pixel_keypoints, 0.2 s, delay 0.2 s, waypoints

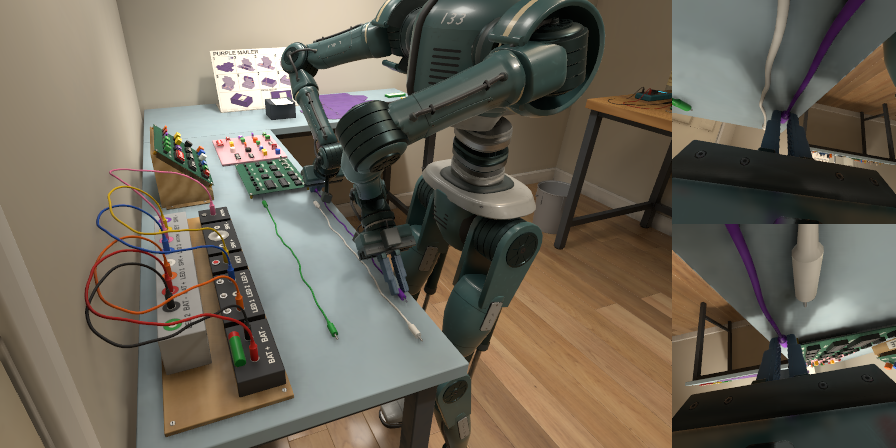R -61 -109 1302, -25 30 92, -93 17 -31, 11. L 125 127 870, 26 93 -25, 94 -18 31, 11. Base. Camera 1365, 0 -88 -48

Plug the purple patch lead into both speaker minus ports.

R487413495482438494475439496 L544501492566584490556587494 B500500500
